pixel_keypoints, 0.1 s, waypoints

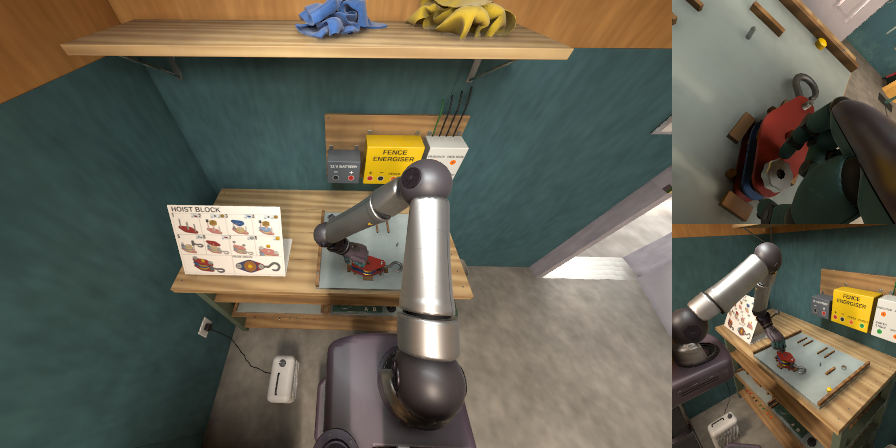R 78 146 882, 0 63 78, 100 -6 6, 25, tips 15 19 124, 15 74 125, 7 43 74, -10 41 64, -22 40 58. Base. Camera 865, 0 -63 -78

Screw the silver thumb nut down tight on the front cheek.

R521529498516562482521546515t500500500m500500500r500498502l501500501 B500500500
